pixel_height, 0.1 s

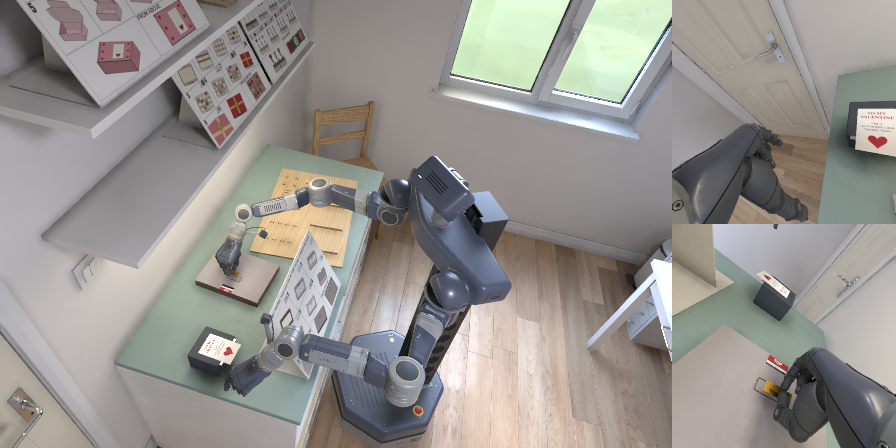R -270 1364 1070, -2 100 -7, -39 -7 -92, 0, tips 17 36 107, 19 53 109, 7 45 64, -10 42 57, -22 41 52. L -144 1231 577, -6 99 11, 90 1 43, 62, tips 15 6 125, 15 -99 125, 6 -43 74, -9 -40 66, -21 -39 60. Base. Camera 1422, 7 70 71, 100 -9 0

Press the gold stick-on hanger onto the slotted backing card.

R230273057500494501500t500504498i500495497m500500500r500500500l500500500 L244380191500500500499t500500500i500500500m500499500r500500500l500500500 B500500500
